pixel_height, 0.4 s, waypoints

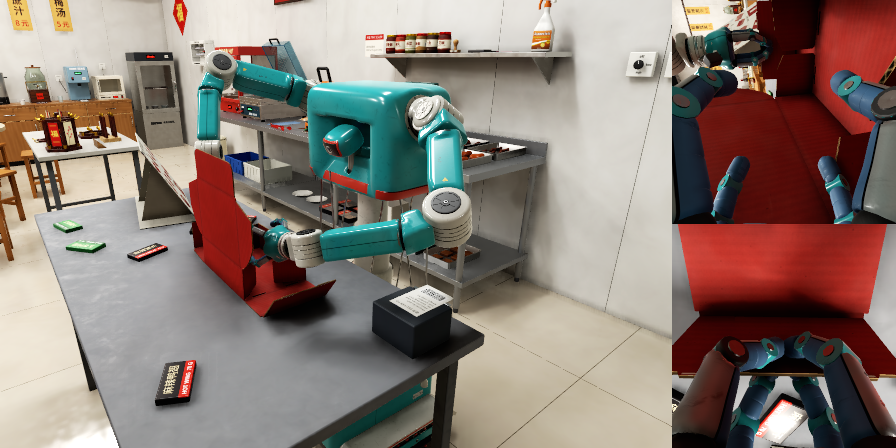R -362 469 1273, 2 100 -1, -99 2 15, 2, tips 0 -8 122, 8 0 122, 0 7 123, -7 0 122. L -183 429 1024, -58 25 77, 66 70 27, 87, tips 0 51 123, 50 0 123, 0 -50 123, -50 0 123. Base. Camera 547, 0 35 94, 100 1 0

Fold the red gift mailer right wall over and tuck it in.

R220216104510500508498t500514491i478500485m500479485r520500486 L263245106500500498503t500503501i500500500m500500500r476500495
